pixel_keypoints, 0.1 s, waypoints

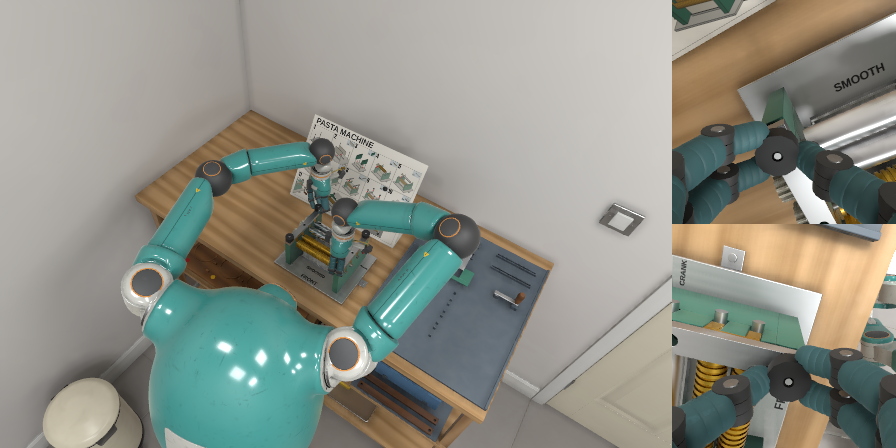R 9 117 1330, -6 63 78, -29 74 -61, 12, tips 0 -15 144, 12 14 146, -12 15 146. L -54 -53 1462, -7 62 78, 46 71 -53, 12, tips 0 14 145, 12 -17 146, -12 -15 146. Base. Camera 1249, 6 -63 -78

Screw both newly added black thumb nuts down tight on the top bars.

R505521499505556495500560504t500536475i500470484m500470483 L482433500480477501483469498t500463474i500530486m500530483 B500500500
